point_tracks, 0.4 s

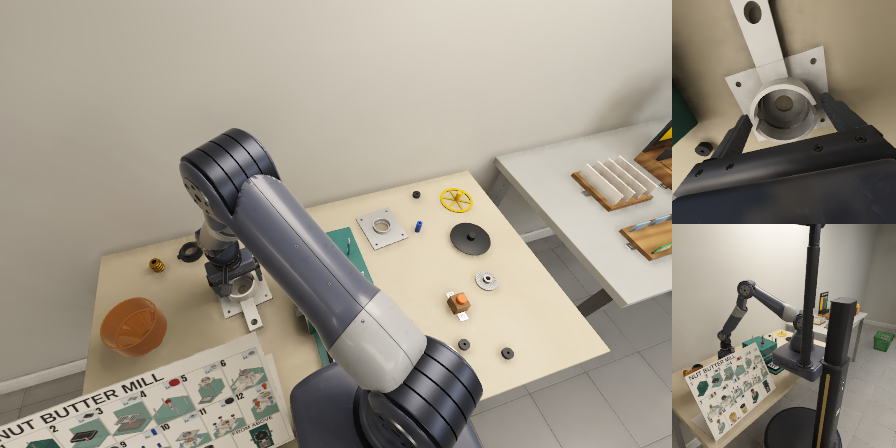R -259 163 895, 0 60 80, -89 36 -28, 97. Base. Head -17 53. Camera 850, 0 -61 -80
0: (227.6, 260.5, 0.799)
1: (259.8, 274.4, 0.911)
2: (217.7, 292.4, 0.879)
base: (0.000, 0.000, 0.000)
head: (-0.301, 0.919)

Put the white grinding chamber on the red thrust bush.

0: (227.9, 261.3, 0.801)
1: (259.9, 275.1, 0.913)
2: (217.9, 293.1, 0.881)
